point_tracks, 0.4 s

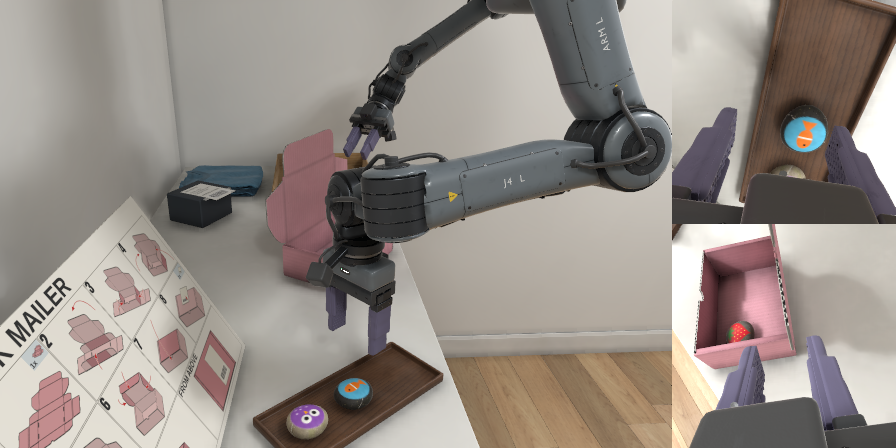R 49 -174 1277, -42 80 -43, -86 -20 46, 35. L 29 154 770, -1 92 40, 69 29 -66, 70. Base. Camera 535, 1 -92 -39
0: (374.8, 114.2, 1.329)
1: (365.7, 151.7, 1.264)
2: (345.5, 148.6, 1.290)
10: (357.4, 255.7, 0.722)
11: (378.8, 344.0, 0.740)
12: (333.9, 317.5, 0.800)
base: (0.000, 0.000, 0.000)

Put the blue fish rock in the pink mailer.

0: (374.6, 114.1, 1.329)
1: (365.5, 151.7, 1.264)
2: (345.2, 148.5, 1.290)
10: (354.6, 273.2, 0.687)
11: (376.5, 366.1, 0.704)
12: (331.1, 336.0, 0.765)
